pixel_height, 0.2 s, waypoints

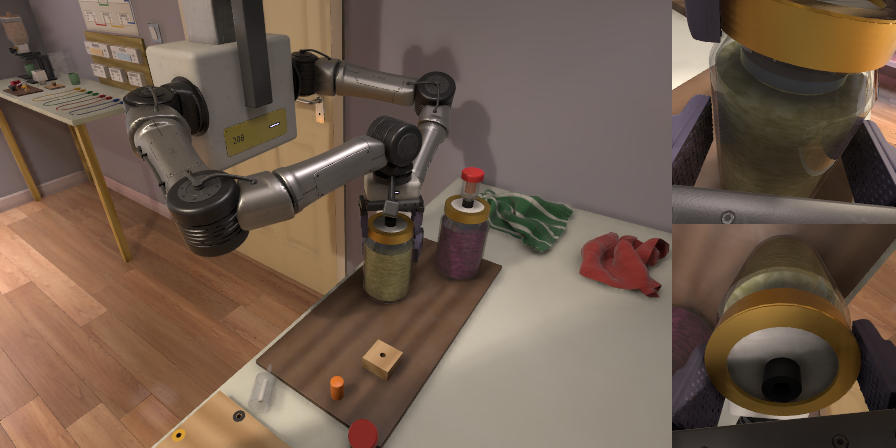R 95 429 671, 1 100 -1, -100 1 -6, 89. L 103 501 697, -27 9 -96, -96 0 27, 94. Base. Camera 595, -1 53 85, 100 2 0

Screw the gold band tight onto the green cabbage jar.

R388226161501509501489 L388250093501500500500 B500500500
